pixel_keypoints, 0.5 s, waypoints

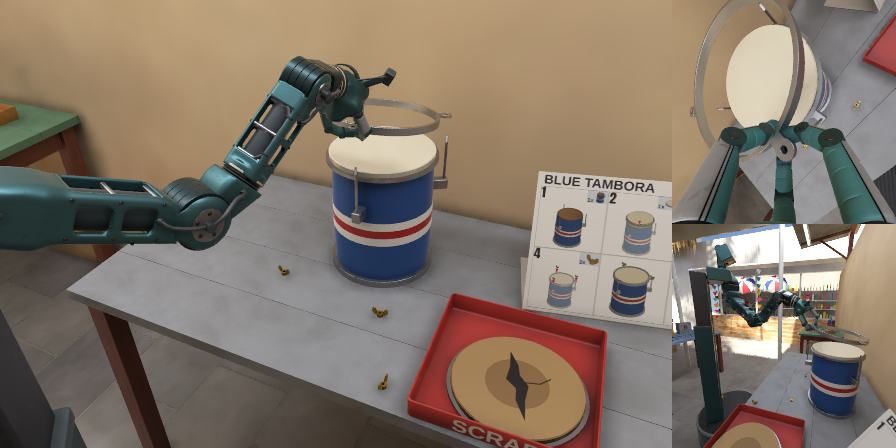R 40 -180 1066, 28 44 86, -33 88 -34, 0, tips 0 -13 154, 3 2 145, -4 3 144. Base. Camera 831, -4 -83 -55

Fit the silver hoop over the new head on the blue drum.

R503337511525370516518403508t500537472i472484474m523487479 B500500500
